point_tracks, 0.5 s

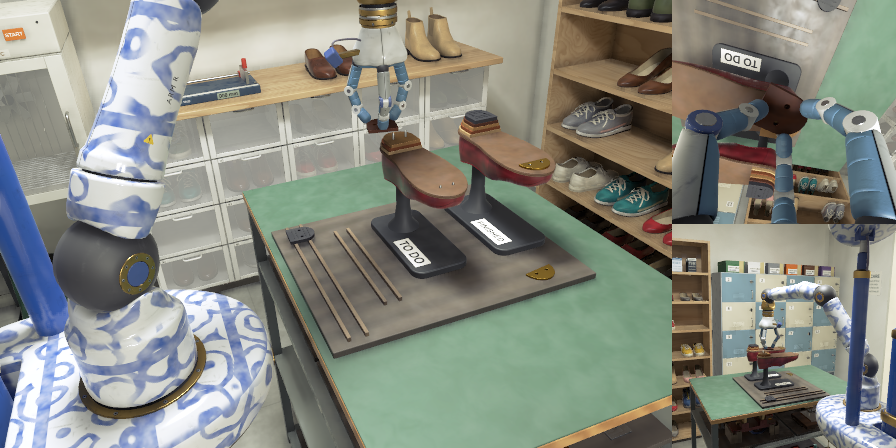R 76 -185 941, 7 86 50, -8 -50 86, 37, tips 0 -26 147, 23 13 147, -23 13 147. Base. Camera 566, -7 -86 -50
0: (377.8, 42.5, 0.881)
1: (382.2, 120.3, 0.917)
2: (377.3, 109.4, 0.966)
3: (0.000, -0.026, 0.147)
4: (0.023, 0.013, 0.147)
5: (-0.023, 0.013, 0.147)
base: (0.000, 0.000, 0.000)

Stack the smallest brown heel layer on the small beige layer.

0: (391.7, 35.1, 0.926)
1: (397.8, 107.8, 0.969)
2: (388.1, 101.0, 1.004)
3: (0.000, -0.017, 0.144)
4: (0.011, 0.006, 0.142)
5: (-0.011, 0.007, 0.142)
